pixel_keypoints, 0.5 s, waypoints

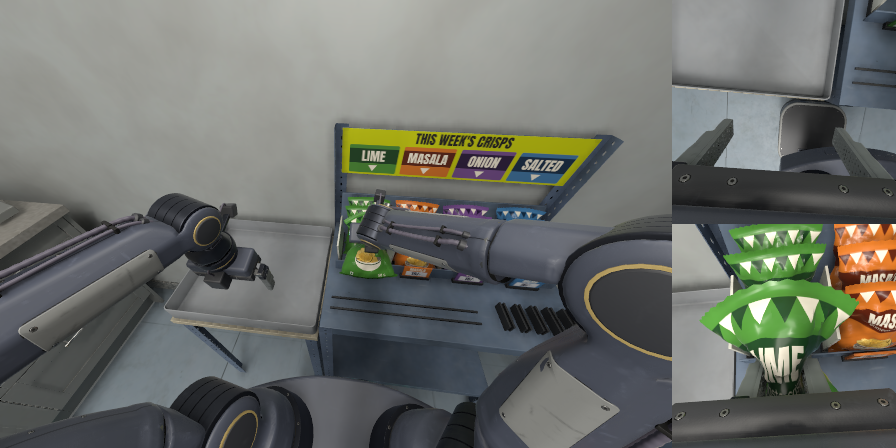R 96 42 647, 7 16 98, 99 8 -8, 32. L -203 126 494, 2 58 82, 99 8 -8, 110. Base. Camera 1544, 0 -71 -70

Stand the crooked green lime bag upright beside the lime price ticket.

R536503536526486525541487526 L384547499
